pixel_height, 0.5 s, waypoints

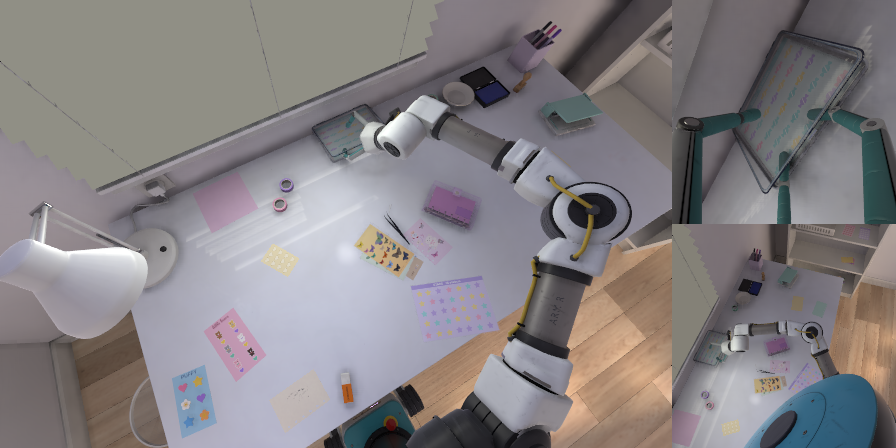R 54 734 569, -32 75 57, 37 66 -66, 72, tips 0 -42 200, 36 22 199, -37 21 199. Base. Head -29 69. Camera 761, 0 93 36, 100 0 0

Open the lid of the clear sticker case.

R361151026498500499501t500500500i501500501m500500501 B500500500
